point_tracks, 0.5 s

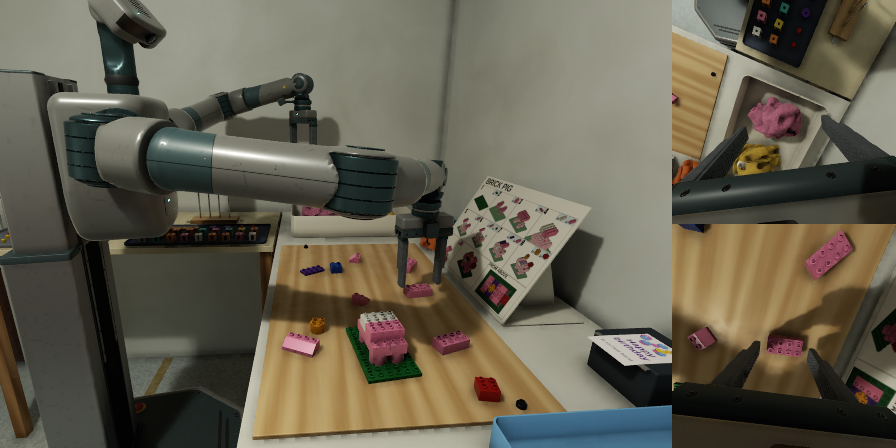R 206 138 894, -2 96 28, 97 -5 23, 82. L -128 -270 1411, -1 96 28, -59 -23 77, 128. Base. Camera 429, 2 -96 -28
0: (422.4, 232.5, 0.861)
1: (399.0, 280.6, 0.882)
2: (437.1, 277.2, 0.905)
10: (301.7, 121.8, 1.378)
11: (292.6, 152.3, 1.468)
12: (312.3, 155.4, 1.353)
base: (0.000, 0.000, 0.000)

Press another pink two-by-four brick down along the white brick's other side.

0: (421.8, 241.0, 0.867)
1: (404.1, 288.0, 0.891)
2: (431.1, 285.4, 0.908)
10: (301.8, 121.8, 1.377)
11: (292.6, 152.3, 1.468)
12: (312.4, 155.4, 1.353)
